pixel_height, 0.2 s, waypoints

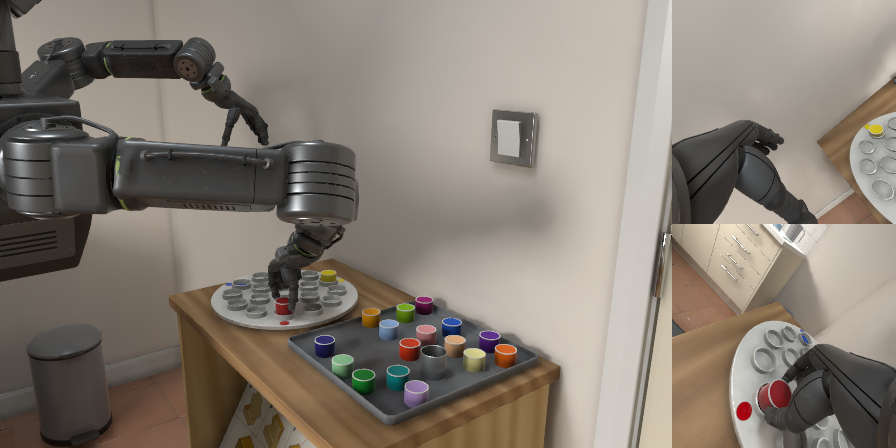R -101 440 1037, 0 100 0, -65 0 76, 18, tips 13 18 104, 13 59 105, 5 38 53, -8 35 47, -18 35 43. L -200 178 1299, 0 100 0, -82 0 -58, 81, tips 13 10 103, 18 -89 104, 3 -90 105, -11 -90 102, -24 -88 86. Base. Camera 481, 0 27 96, 100 1 0

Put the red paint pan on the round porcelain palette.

R284304033500500500485t501512497i502489498m500500501r500500500l500500500 L244142304500500500500 B500500500
